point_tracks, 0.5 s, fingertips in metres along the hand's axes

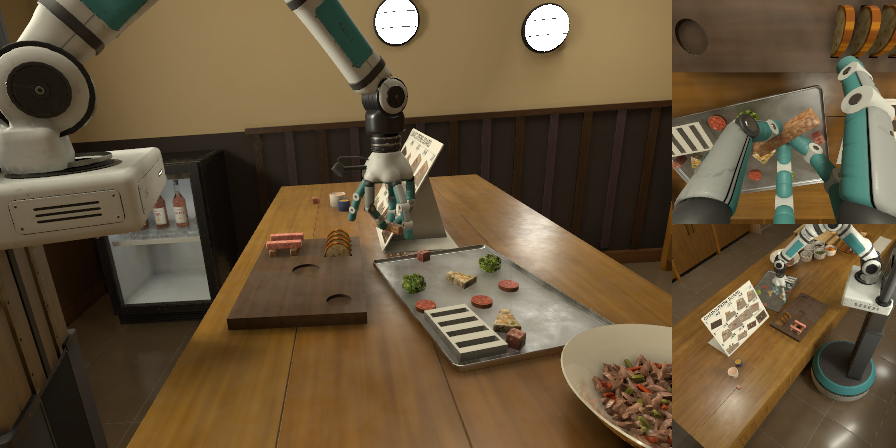R 111 -6 889, 7 95 30, 82 -23 53, 16, tips 0 -15 146, 89 -29 145, 10 13 146, -9 13 146, -89 -29 145. Base. Camera 402, -7 -95 -30
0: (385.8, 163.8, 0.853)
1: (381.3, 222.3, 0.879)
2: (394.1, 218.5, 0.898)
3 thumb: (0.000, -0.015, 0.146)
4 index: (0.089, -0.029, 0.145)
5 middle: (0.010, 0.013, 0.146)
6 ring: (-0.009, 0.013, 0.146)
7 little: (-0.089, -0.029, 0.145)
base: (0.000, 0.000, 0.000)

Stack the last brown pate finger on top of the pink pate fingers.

0: (335.5, 162.3, 0.911)
1: (334.9, 216.1, 0.945)
2: (343.4, 214.7, 0.951)
3 thumb: (0.000, -0.007, 0.142)
5 middle: (0.008, 0.007, 0.143)
6 ring: (-0.008, 0.007, 0.144)
7 little: (-0.090, -0.029, 0.145)
